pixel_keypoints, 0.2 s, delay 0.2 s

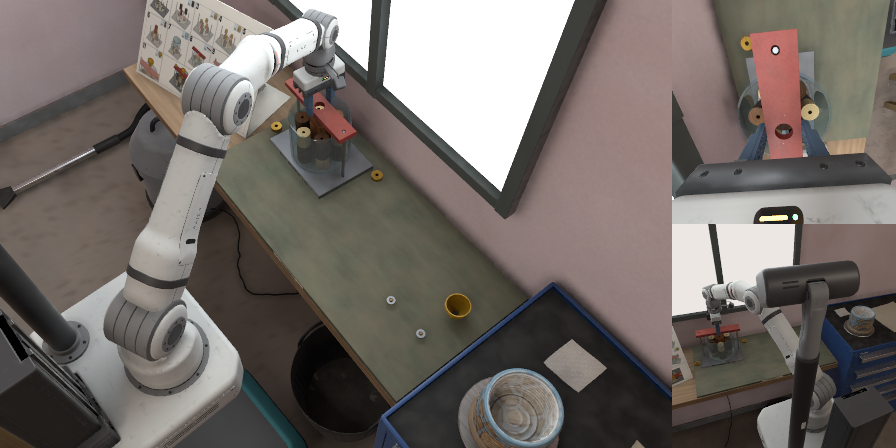R -38 -280 1481, -1 55 84, -82 48 -32, 47. Base. Camera 1285, 0 -55 -84

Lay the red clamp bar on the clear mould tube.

R482276512493325510473339513
